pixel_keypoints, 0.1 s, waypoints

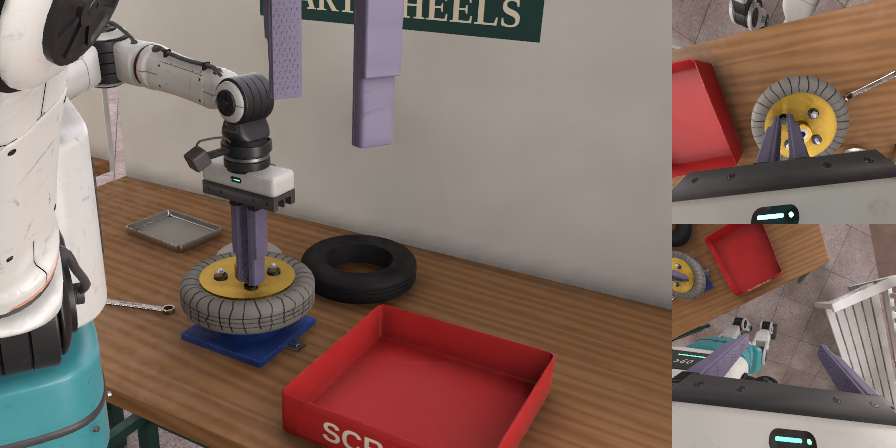R -8 -85 531, -1 92 39, 44 35 -82, 128. L -124 72 1110, -1 92 39, -83 -23 51, 12. Base. Camera 620, 1 -92 -39

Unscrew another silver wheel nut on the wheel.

R489095500 L412457500408574489421572510 B500500500
